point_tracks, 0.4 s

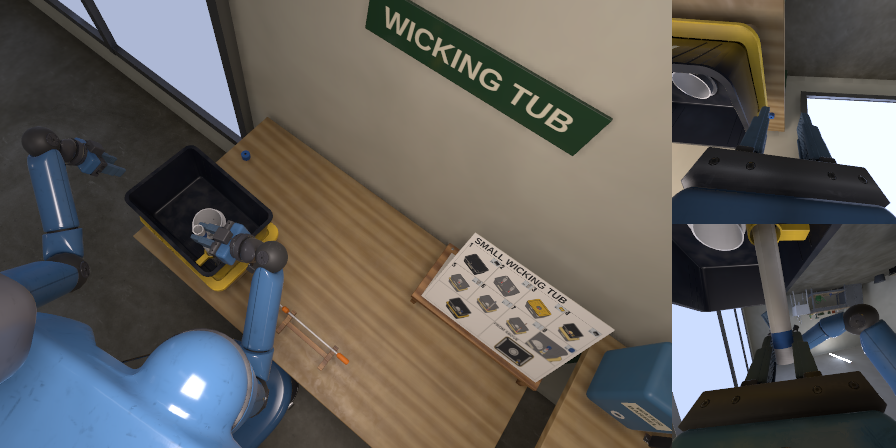R -346 23 1015, -88 -24 42, -41 83 -39, 26. L -652 -171 1166, 26 11 96, -66 -70 26, 40. Base. Camera 2045, 6 -40 -91
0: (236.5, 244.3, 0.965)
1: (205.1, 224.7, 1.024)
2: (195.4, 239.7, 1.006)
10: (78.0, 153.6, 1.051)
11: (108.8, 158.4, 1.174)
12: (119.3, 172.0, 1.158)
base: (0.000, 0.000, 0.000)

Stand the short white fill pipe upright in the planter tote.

0: (241.2, 254.3, 1.031)
1: (210.0, 237.8, 1.087)
2: (204.1, 247.1, 1.075)
10: (78.1, 153.7, 1.051)
11: (108.8, 158.4, 1.174)
12: (119.3, 172.0, 1.158)
